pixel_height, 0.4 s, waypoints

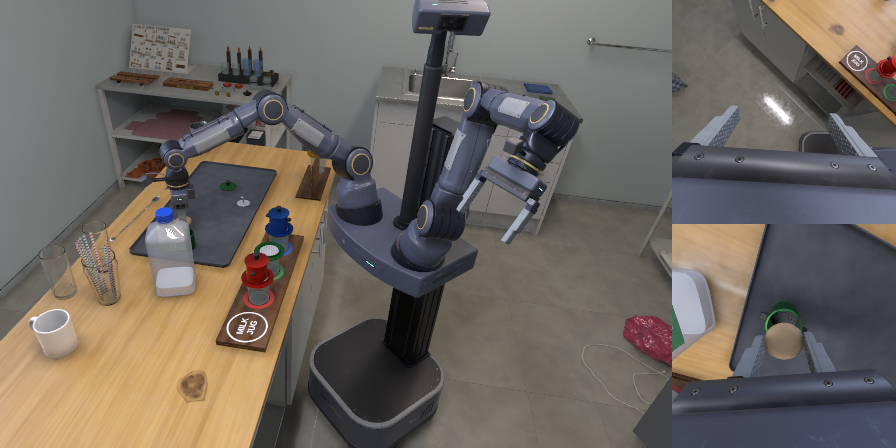R -430 876 1252, 0 100 0, -32 0 95, 48. L 328 522 787, -47 83 -30, -54 0 84, 110. Base. Camera 992, 3 57 82, 100 -6 0

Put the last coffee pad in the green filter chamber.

R182224091500500500499 L484221470500500500500
